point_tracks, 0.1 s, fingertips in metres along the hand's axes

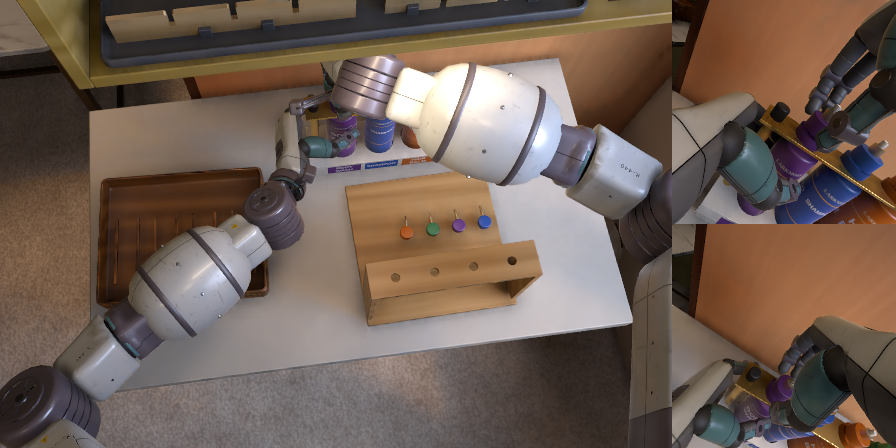R 5 -218 1109, 2 33 94, -17 -93 33, 44, tips 21 26 153, 30 90 154, 6 92 154. L 5 -191 1196, 75 -36 56, 57 77 -28, 46, tips 22 -23 153, 30 -88 155, 6 -90 155. Base. Camera 1195, 0 -34 -94
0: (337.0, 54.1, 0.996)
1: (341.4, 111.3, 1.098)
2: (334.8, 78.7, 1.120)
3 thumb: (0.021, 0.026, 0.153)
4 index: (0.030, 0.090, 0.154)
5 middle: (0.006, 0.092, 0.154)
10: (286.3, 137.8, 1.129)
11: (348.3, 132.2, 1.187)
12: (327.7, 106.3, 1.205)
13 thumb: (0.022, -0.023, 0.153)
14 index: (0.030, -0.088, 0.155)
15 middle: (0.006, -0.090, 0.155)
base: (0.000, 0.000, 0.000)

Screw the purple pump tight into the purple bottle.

0: (339.5, 53.9, 0.995)
1: (349.9, 108.7, 1.099)
2: (328.3, 80.6, 1.117)
3 thumb: (0.021, 0.025, 0.153)
4 index: (0.030, 0.092, 0.154)
5 middle: (0.006, 0.091, 0.155)
10: (286.1, 137.6, 1.129)
11: (345.8, 129.0, 1.189)
12: (329.9, 109.0, 1.203)
13 thumb: (0.025, -0.061, 0.141)
14 index: (0.029, -0.064, 0.148)
15 middle: (0.006, -0.078, 0.151)
